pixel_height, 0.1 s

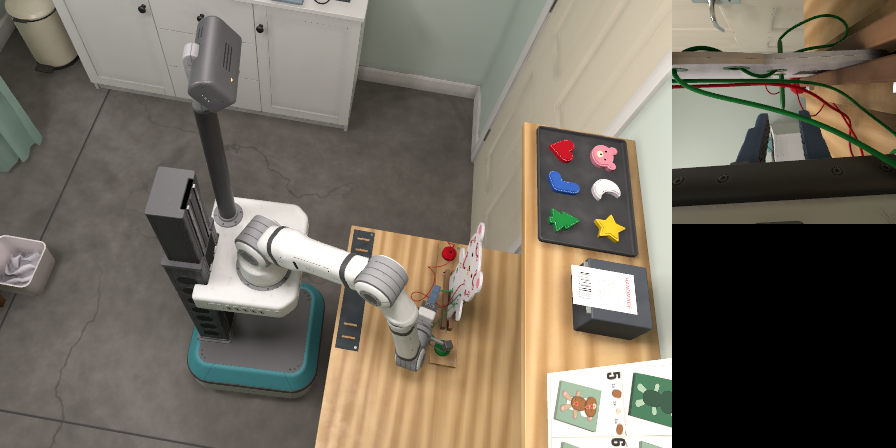R 397 1525 574, 43 16 89, 1 98 -18, 30. Base. Camera 1615, 6 89 46, 100 -7 0

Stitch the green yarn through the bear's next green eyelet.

R435291090500500501500 B500500500
